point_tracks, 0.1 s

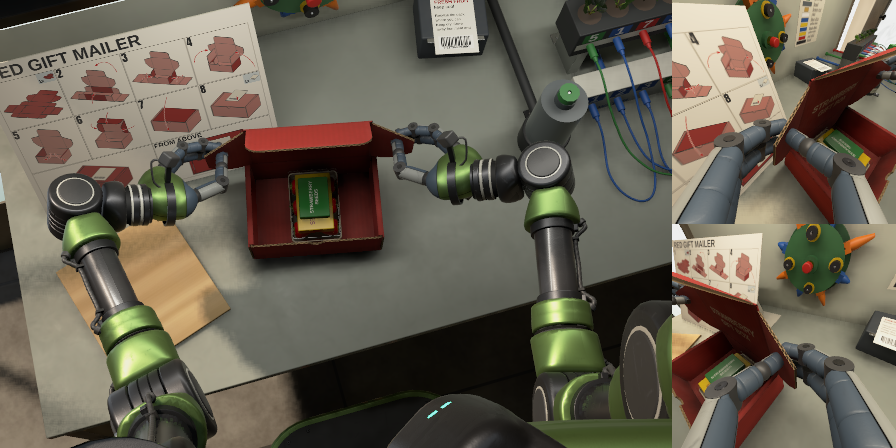R 104 -127 1286, -63 -47 61, 71 -68 21, 0, tips 0 -8 144, 12 4 145, -12 9 147. L -186 -106 1280, 53 -56 63, 80 57 -17, 0, tips 0 9 143, 12 -3 144, -12 -8 146. Base. Camera 2168, 0 -30 -95
0: (458.0, 174.6, 1.212)
1: (397.4, 145.0, 1.284)
2: (406.4, 136.5, 1.288)
3: (0.000, -0.008, 0.144)
4: (0.012, 0.004, 0.145)
5: (-0.012, 0.009, 0.147)
10: (162.5, 196.1, 1.204)
11: (219.5, 157.8, 1.278)
12: (209.4, 150.6, 1.282)
13: (0.000, 0.009, 0.143)
14: (0.012, -0.003, 0.144)
15: (-0.012, -0.008, 0.146)
base: (0.000, 0.000, 0.000)

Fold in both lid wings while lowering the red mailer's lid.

0: (437.5, 195.0, 1.200)
1: (390.7, 153.6, 1.279)
2: (401.7, 147.5, 1.282)
3: (0.000, 0.014, 0.131)
4: (0.012, -0.011, 0.136)
5: (-0.012, -0.011, 0.137)
10: (186.1, 214.1, 1.195)
11: (227.6, 165.8, 1.275)
12: (215.7, 161.3, 1.277)
13: (0.000, -0.011, 0.132)
14: (0.012, 0.011, 0.137)
15: (-0.012, 0.010, 0.137)
